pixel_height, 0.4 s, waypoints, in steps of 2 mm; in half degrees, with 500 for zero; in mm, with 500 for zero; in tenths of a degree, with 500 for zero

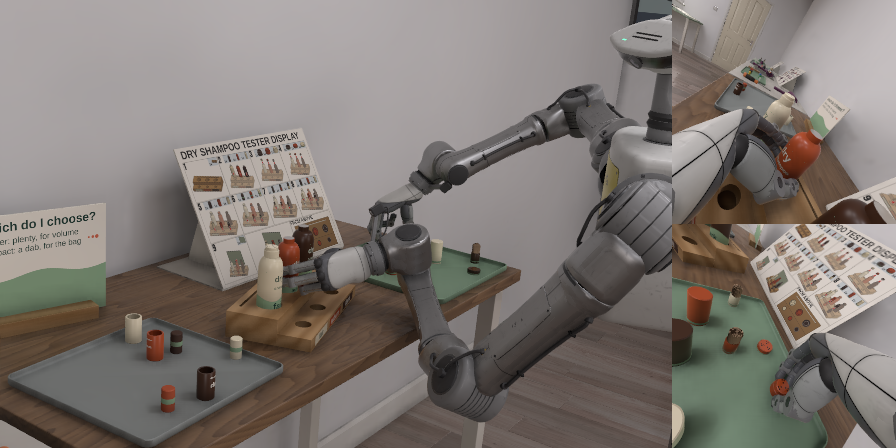R 177 637 2034, 0 100 0, -99 0 -12, 20, tips 16 32 134, 25 69 135, 7 67 135, -11 44 69. L -45 570 1590, -83 38 40, 44 0 90, 39, tips 14 -22 134, 25 -77 136, 7 -77 135, -11 -44 70. Base. Camera 1497, 2 28 96, 100 -7 0

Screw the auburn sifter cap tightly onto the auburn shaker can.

R389230446500501500485t501516495i499492498m500493498r500500496 L289271463501500500485t501481496i499509498m500510497r500500496 B500500500
